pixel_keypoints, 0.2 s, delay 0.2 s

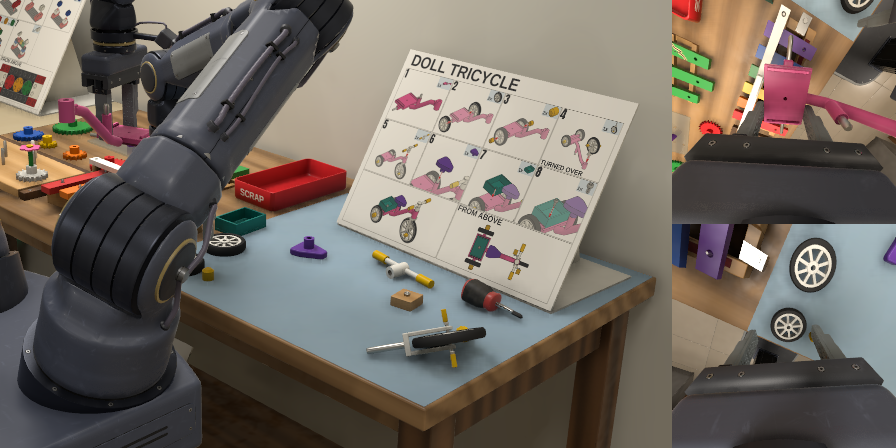R -224 7 1529, -3 93 36, 99 9 -15, 78. L -334 -148 1654, -3 93 35, -39 32 -87, 55. Base. Camera 618, 3 -93 -36

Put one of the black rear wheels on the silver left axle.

R344408500311527494380530505 L280239500271362503294348497
